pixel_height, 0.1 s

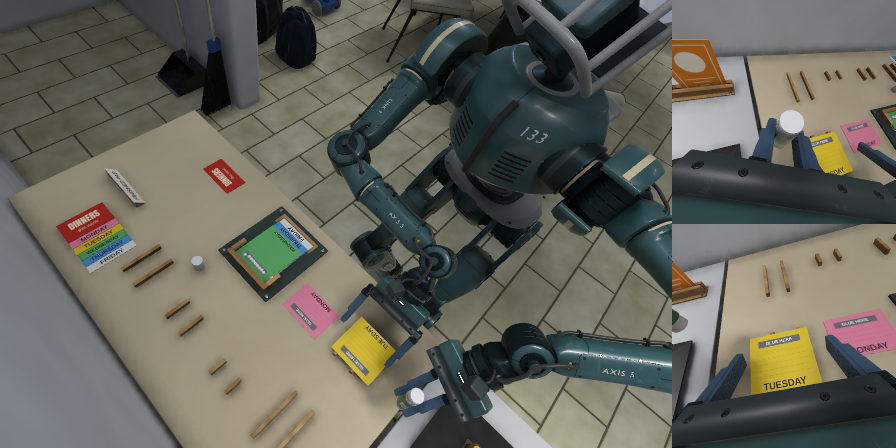R 165 743 212, -53 67 -52, -71 -1 71, 110. L 207 662 88, -70 66 -25, -34 0 94, 22. Base. Camera 797, 11 84 54, 99 -13 0

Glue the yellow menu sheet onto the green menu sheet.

R371342047500500500500 L406399135500500500478 B500500500
